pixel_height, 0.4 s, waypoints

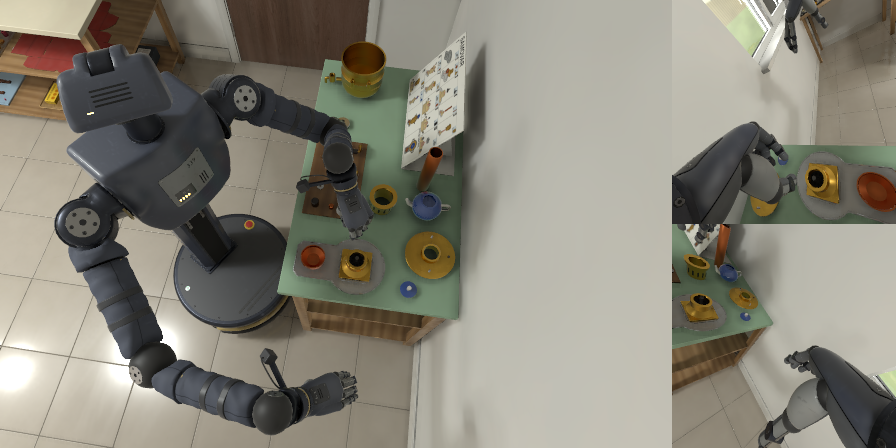R -12 1030 43, 0 100 0, 94 0 35, 96, tips 15 -12 123, 21 106 124, 4 106 125, -13 107 122, -28 104 102. L 48 1030 437, 0 100 0, -44 0 90, 11, tips 15 -28 124, 15 -66 126, 6 -43 74, -10 -40 66, -21 -39 59. Base. Camera 1313, 1 92 40, 100 -1 0

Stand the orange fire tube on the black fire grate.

R324386283500500500500 L348229283500500500499t500500500i500500500m500500500r500500500l500500500 B500500632
